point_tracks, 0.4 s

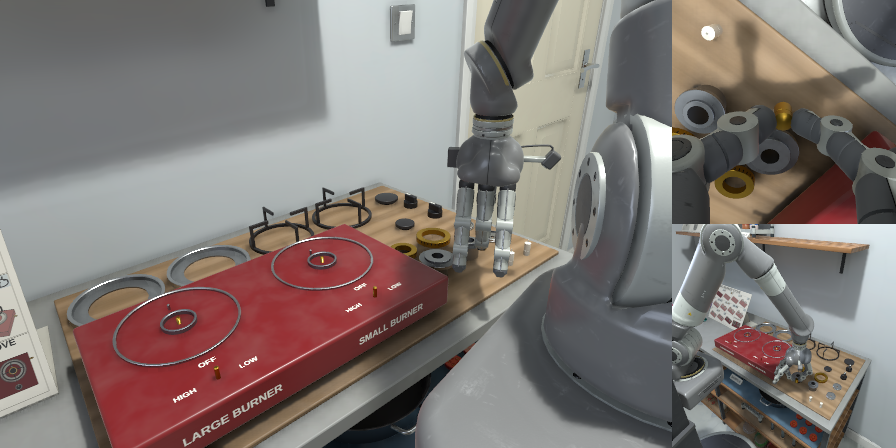R 253 18 771, 6 90 43, -32 43 -84, 10, tips 0 -18 175, 30 99 175, 0 15 178, -30 99 175. Base. Camera 1289, -6 -90 -43
0: (487.7, 167.1, 0.719)
1: (482.2, 229.6, 0.784)
2: (481.4, 237.4, 0.759)
3: (0.000, -0.018, 0.175)
4: (0.030, 0.099, 0.175)
5: (0.000, 0.015, 0.178)
6: (-0.030, 0.099, 0.175)
base: (0.000, 0.000, 0.000)

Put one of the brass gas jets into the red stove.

0: (434.9, 153.2, 0.702)
1: (431.4, 219.6, 0.762)
2: (433.3, 224.7, 0.744)
3: (0.000, -0.004, 0.170)
4: (0.030, 0.095, 0.176)
5: (0.000, -0.006, 0.169)
6: (-0.030, 0.097, 0.175)
